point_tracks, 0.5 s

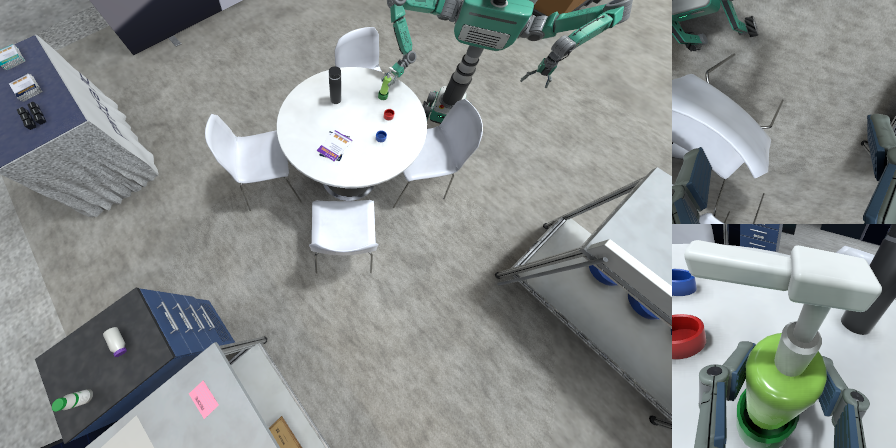R 345 -980 1750, -71 69 9, -65 -70 29, 51. L 1155 -820 1486, 3 35 94, 92 35 -16, 116. Base. Camera 2160, -3 -35 -94
0: (397.9, 67.8, 1.739)
1: (388.7, 83.7, 1.740)
2: (381.5, 78.1, 1.760)
10: (547.8, 63.7, 1.374)
11: (544.6, 86.0, 1.475)
12: (520.2, 79.9, 1.497)
base: (0.000, 0.000, 0.000)

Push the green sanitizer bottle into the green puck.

0: (396.7, 67.5, 1.728)
1: (387.3, 84.6, 1.747)
2: (381.1, 79.8, 1.765)
10: (547.8, 63.5, 1.374)
11: (544.6, 85.9, 1.475)
12: (520.3, 79.7, 1.497)
